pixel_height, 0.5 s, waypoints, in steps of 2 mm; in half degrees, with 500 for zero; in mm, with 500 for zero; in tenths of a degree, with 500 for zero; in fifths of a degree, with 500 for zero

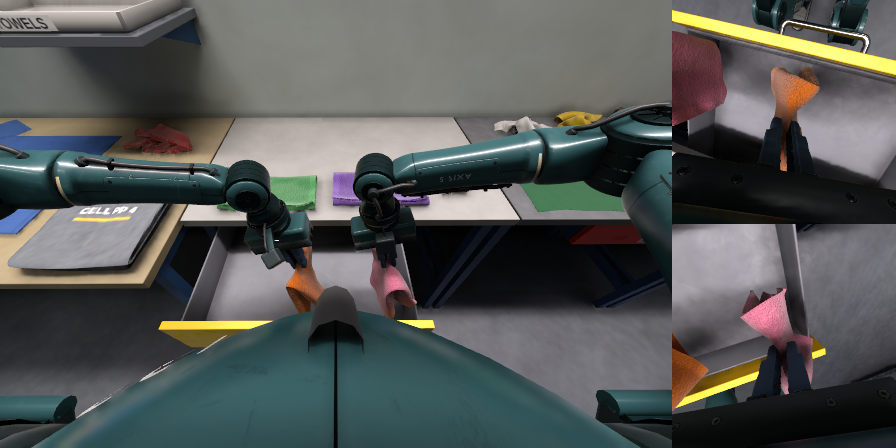R 110 439 268, 24 96 -11, 97 -24 3, 9. L -79 439 264, 24 97 -4, -97 24 -1, 8. Base. Head 0 50. Camera 1304, 0 77 64, 100 0 0

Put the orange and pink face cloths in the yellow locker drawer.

R373278392500500497497 L294278392500500498496 B500500500
